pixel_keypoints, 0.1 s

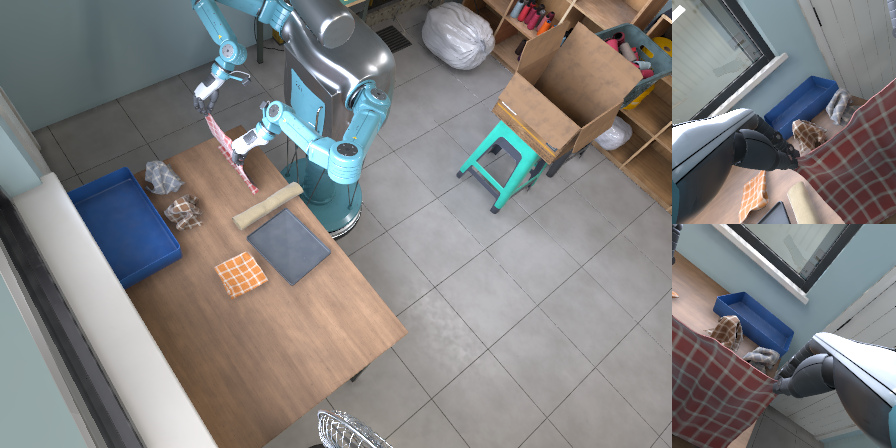R -436 -378 1608, -19 59 78, -78 39 -48, 0, tips 13 43 125, 17 51 125, 3 49 125. L -310 -209 1539, -29 46 84, 78 -39 48, 0, tips 17 -41 126, 26 -47 125, 5 -47 125. Base. Camera 1505, 13 -48 -87

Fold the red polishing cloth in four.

R367293502371335501366338501t505523491i502485494m501494497 L406373502405405503397409499t501475490i493511495m500507496 B500500500
